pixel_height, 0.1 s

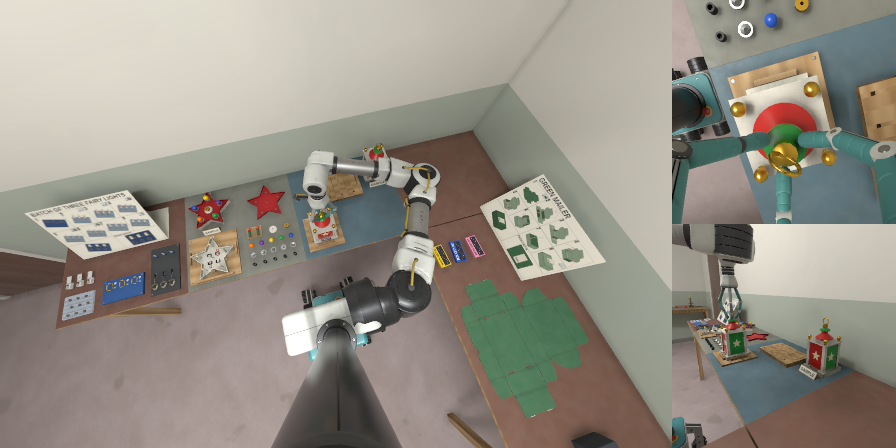R -68 920 394, 0 100 0, 50 0 86, 32, tips 0 -22 200, 19 11 200, -20 11 199. Base. Camera 1142, 0 93 36, 100 0 0

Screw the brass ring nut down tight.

R320215223500429500499t500500500i500500500m500500500
